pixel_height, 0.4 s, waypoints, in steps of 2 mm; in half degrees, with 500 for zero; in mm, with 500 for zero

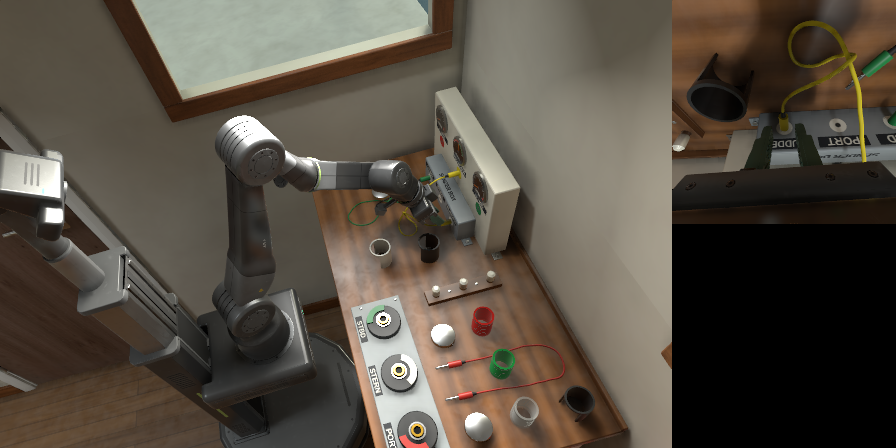R 113 994 757, 49 87 10, -23 2 97, 27. Camera 1940, -12 79 60, 99 16 0

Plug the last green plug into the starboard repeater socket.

R417201504466455499500
